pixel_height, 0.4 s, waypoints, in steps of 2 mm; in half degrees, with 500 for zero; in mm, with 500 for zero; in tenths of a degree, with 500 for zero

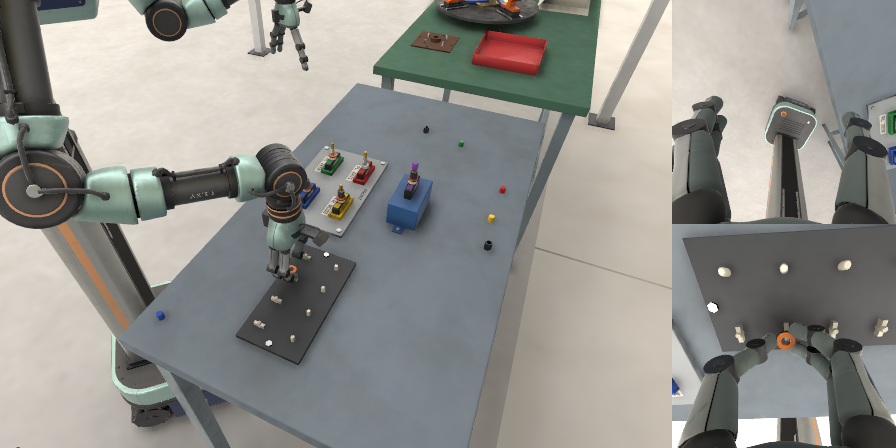R -90 652 540, 0 100 -1, -42 0 -91, 13, tips 0 -16 145, 12 14 146, -12 14 146. L -134 518 1212, 0 100 0, 61 0 -79, 126, tips 0 75 145, 12 -74 147, -12 -74 147. Base. Camera 1512, 0 70 71, 100 0 0

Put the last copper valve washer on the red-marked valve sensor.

R289247459500500500487t500506498i500497499m500496499 L289055497 B500500500
